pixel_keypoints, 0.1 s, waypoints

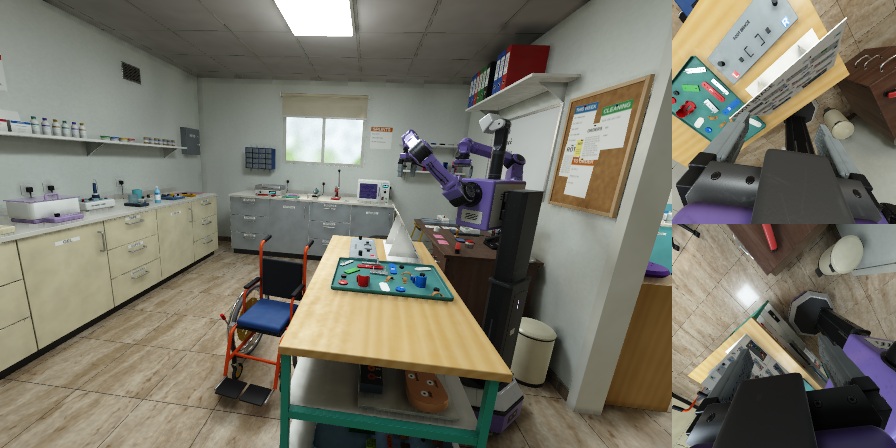R 812 -297 1821, -5 98 21, 81 17 -56, 94. L 413 -288 1645, -5 98 22, 83 -8 56, 94. Base. Camera 523, 5 -97 -22

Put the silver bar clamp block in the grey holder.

R627403498615430499633432499 L572394498576426498563425498 B508500510
